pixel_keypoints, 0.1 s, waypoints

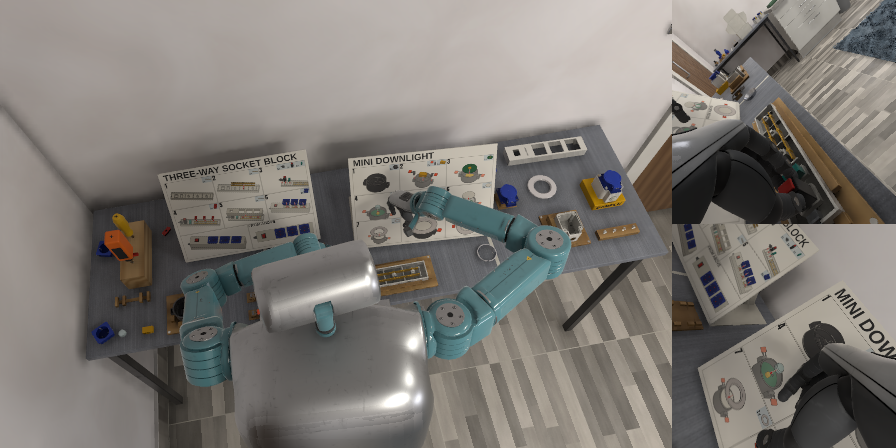R 180 -17 1549, 5 50 87, -59 -69 43, 22, tips 15 21 125, 15 73 126, 6 44 74. L 40 157 1569, 4 49 87, -98 17 -6, 12, tips 15 -34 124, 22 -60 125, 4 -61 125. Base. Camera 1498, -4 -49 -87

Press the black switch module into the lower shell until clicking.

R564455500568499498556481501t500500500i500499500m500500500 L512555505510582505516581504t507456472i498531484m501518491 B500500500
